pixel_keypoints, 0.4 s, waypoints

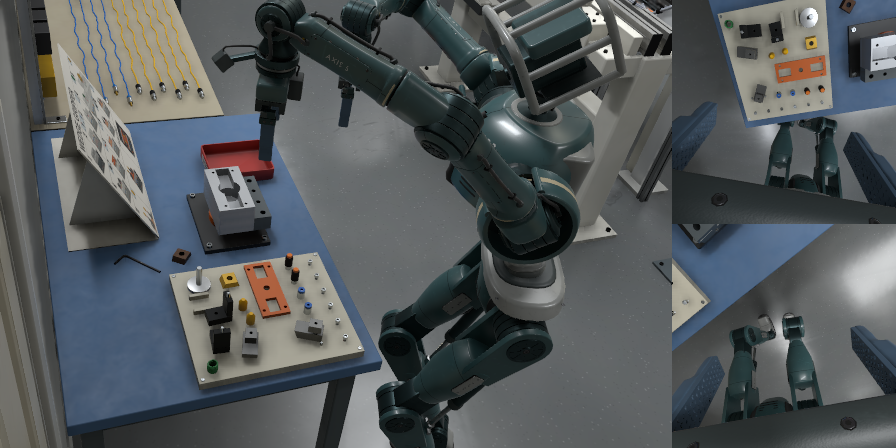R 19 -256 1651, -13 75 65, 5 -65 76, 110. L -110 -152 1267, -14 75 65, 5 -65 76, 110. Base. Camera 1155, 13 -75 -65

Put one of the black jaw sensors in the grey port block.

R516250500 L439268500 B524443544
